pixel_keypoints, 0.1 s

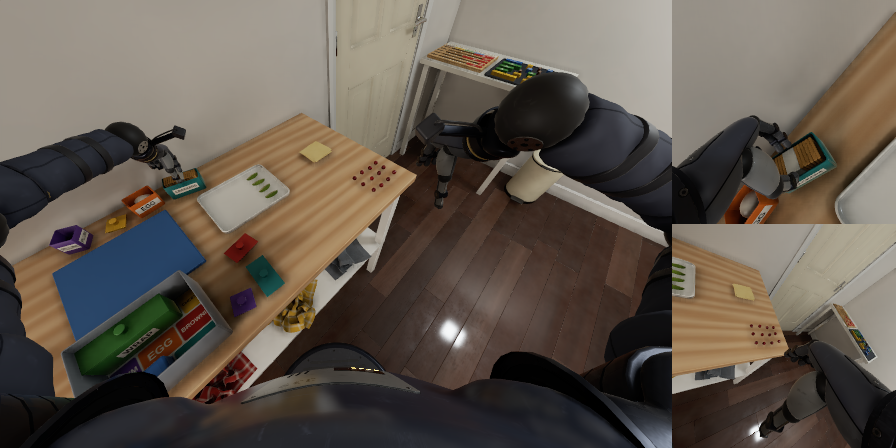R 192 -89 454, 0 57 82, -5 -82 57, 96, tips 15 -12 123, 21 106 124, 4 106 125, -13 107 122, -28 104 102. L -514 -162 724, 0 57 82, 50 71 -49, 38, tips 15 -20 124, 24 -72 126, 7 -72 125, -10 -42 58, -22 -41 52. Base. Camera 572, 0 -57 -82

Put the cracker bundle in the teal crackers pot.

R619351500t500500500 L316376500343433497340415504t500503500i500495500m500497500r500500500l501500500 B500500500
